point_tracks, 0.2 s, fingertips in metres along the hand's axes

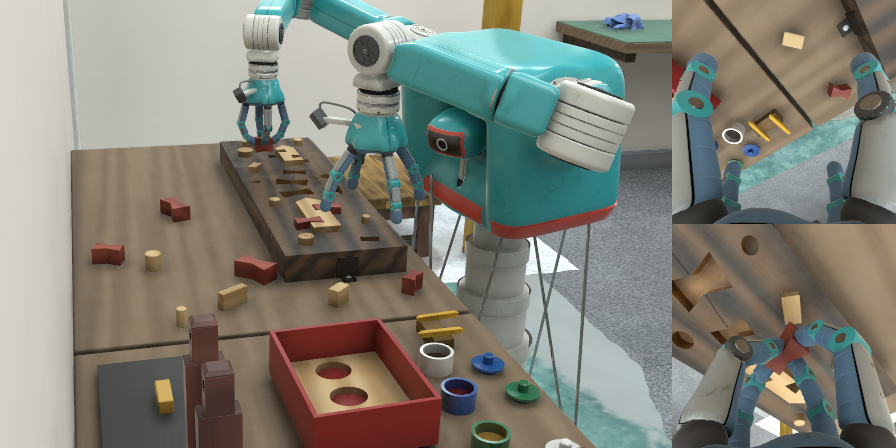R -147 -172 1801, -3 93 35, -31 -35 88, 5, tips 0 -8 122, 21 0 122, 0 10 123, -21 0 122. L 53 -36 1261, -3 93 36, -39 -34 86, 126, tips 0 73 123, 73 0 123, 0 -73 123, -73 0 123. Base. Camera 599, 3 -93 -36
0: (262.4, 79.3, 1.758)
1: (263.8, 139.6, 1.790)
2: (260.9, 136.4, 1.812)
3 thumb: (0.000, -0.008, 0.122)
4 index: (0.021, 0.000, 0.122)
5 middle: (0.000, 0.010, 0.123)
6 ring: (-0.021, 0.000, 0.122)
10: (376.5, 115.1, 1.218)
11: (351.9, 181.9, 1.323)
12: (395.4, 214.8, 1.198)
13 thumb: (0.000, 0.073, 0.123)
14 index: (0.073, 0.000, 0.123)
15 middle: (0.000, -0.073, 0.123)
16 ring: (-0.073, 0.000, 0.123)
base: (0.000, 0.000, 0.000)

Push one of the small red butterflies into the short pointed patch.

0: (269.9, 74.2, 1.808)
1: (271.3, 132.6, 1.842)
2: (269.2, 130.1, 1.860)
3 thumb: (0.000, 0.021, 0.096)
4 index: (-0.019, 0.000, 0.089)
5 middle: (0.000, -0.030, 0.080)
6 ring: (0.020, 0.000, 0.088)
10: (376.7, 114.8, 1.218)
11: (352.1, 181.8, 1.323)
12: (395.6, 214.6, 1.198)
